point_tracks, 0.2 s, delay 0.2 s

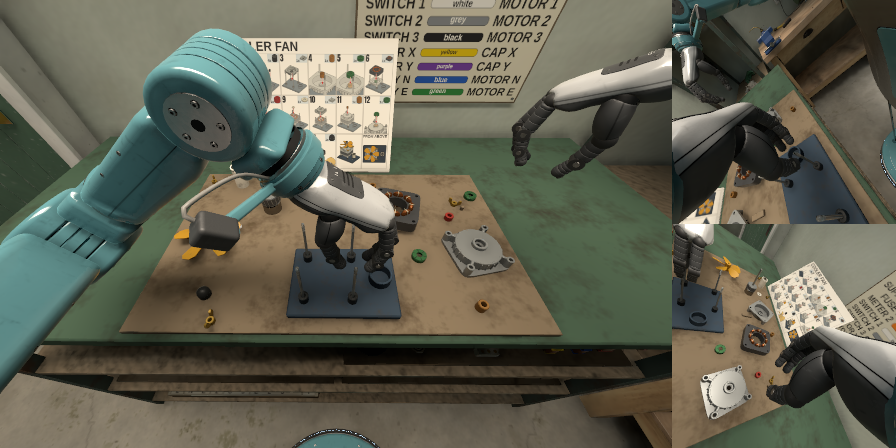R 288 -88 343, 0 67 74, -70 -53 48, 30, tips 15 24 124, 23 69 125, 6 69 125. L 24 46 313, 2 68 73, -100 8 -5, 21, tips 15 -29 124, 24 -65 125, 6 -65 126. Base. Head 0 48. Camera 399, 0 -67 -74
0: (614.0, 60.6, 0.253)
1: (561.6, 167.9, 0.331)
2: (522.1, 153.3, 0.354)
3: (0.015, 0.024, 0.124)
4: (0.023, 0.069, 0.125)
5: (0.006, 0.069, 0.125)
10: (358.6, 183.3, 0.225)
11: (337.7, 260.1, 0.312)
12: (369.9, 257.3, 0.314)
13: (0.015, -0.029, 0.124)
14: (0.024, -0.065, 0.125)
15: (0.006, -0.065, 0.126)
base: (0.000, 0.000, 0.000)
head: (0.000, 0.838)

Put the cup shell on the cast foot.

0: (613.7, 60.7, 0.254)
1: (561.6, 168.0, 0.331)
2: (521.8, 153.3, 0.355)
5: (0.006, 0.070, 0.125)
10: (343.4, 131.6, 0.266)
11: (311.9, 217.7, 0.345)
12: (371.9, 204.6, 0.362)
13: (0.015, -0.002, 0.124)
14: (0.024, -0.091, 0.126)
15: (0.006, -0.092, 0.126)
